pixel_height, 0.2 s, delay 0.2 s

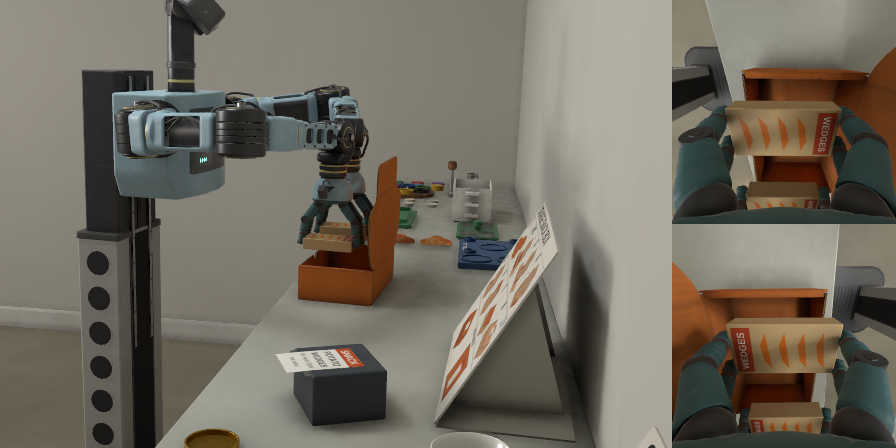R -1 375 1743, 0 100 0, -97 0 25, 107, tips 18 -61 132, 19 62 132, -19 62 132, -19 -61 132. L 31 377 1870, 0 100 0, 97 0 -24, 107, tips 19 61 132, 19 -63 132, -19 -62 131, -19 61 132. Base. Camera 502, 0 19 98, 100 -2 0

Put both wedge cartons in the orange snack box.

R339249103500500500485t500508502i500486504m500487503r500512503 L353238101500501499485t500492502i500513503m500515504r500486503 B500500500
